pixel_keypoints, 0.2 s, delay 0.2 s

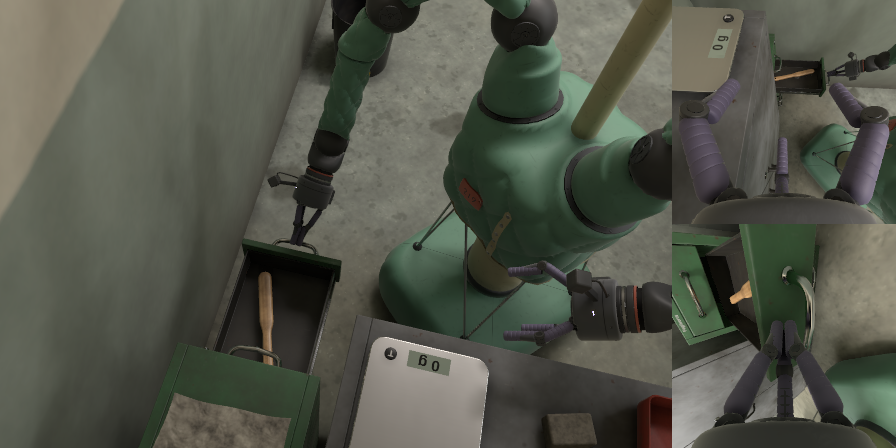R -92 37 1467, -34 92 19, -36 -32 88, 4. L 257 129 932, -87 9 49, -6 -99 8, 102. Camera 1794, 3 -48 -88

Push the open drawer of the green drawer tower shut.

R476452500462527498458521502 L760626500670568500676692500
